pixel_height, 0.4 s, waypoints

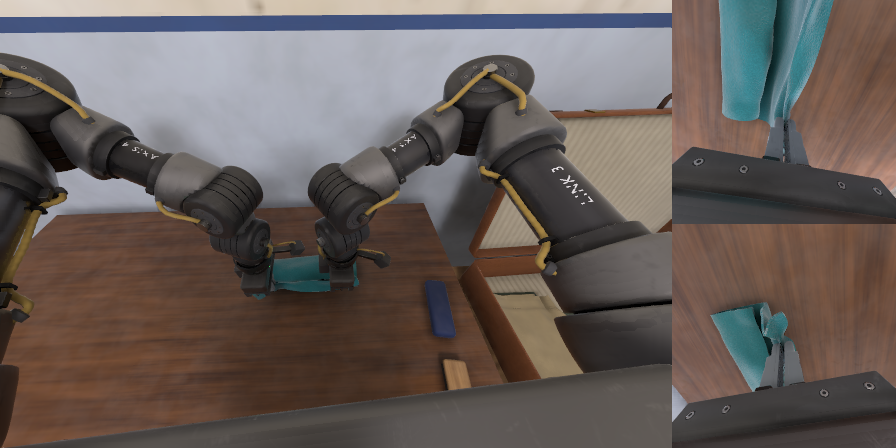R 8 506 259, -1 100 6, 6 6 -100, 4. L -160 507 248, 0 100 6, 6 6 -100, 4. Base. Head -6 49. Camera 731, 0 75 66, 100 0 0

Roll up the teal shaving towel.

R337265238493498499496 L269270237493498499496
